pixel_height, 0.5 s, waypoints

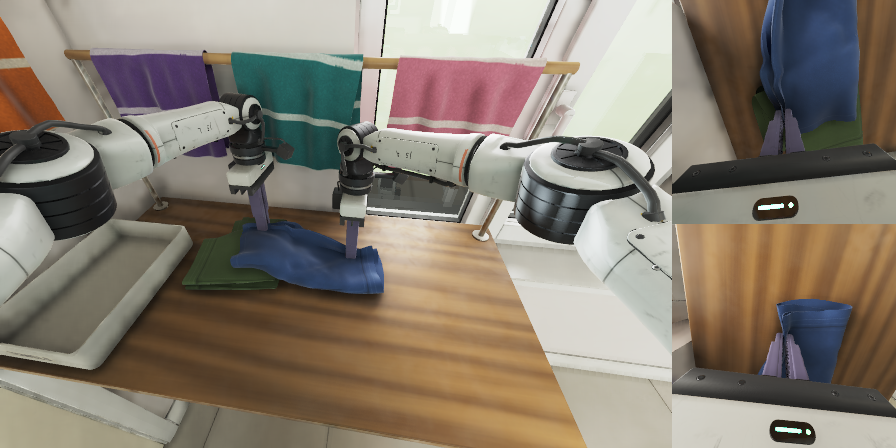R 36 451 405, -2 99 -11, -13 -11 -98, 7. L -179 418 465, -1 100 -9, -14 -9 -99, 5. Base. Head 0 42. Camera 467, 0 67 74, 100 0 0

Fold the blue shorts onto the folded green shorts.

R349252032516500497501 L256223069514500499501 B500500500 E499500
